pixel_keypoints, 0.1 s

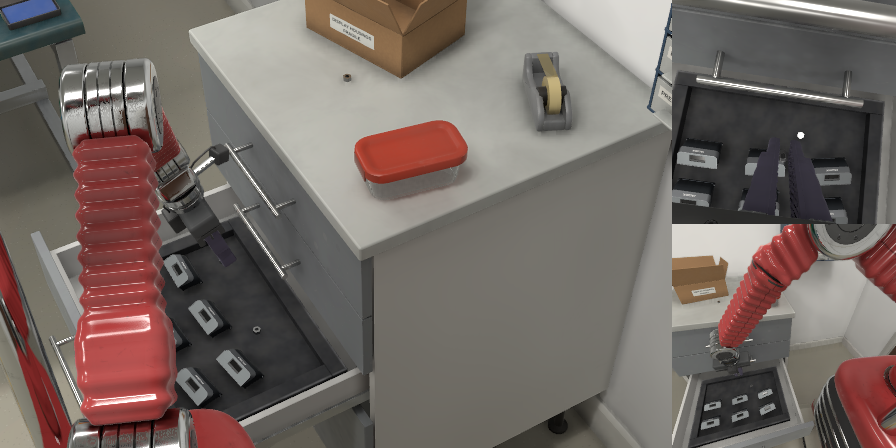R -190 51 1802, 29 56 77, 48 61 -63, 11. Camera 1506, -3 -70 -71

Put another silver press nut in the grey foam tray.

R367513526391563523397574527
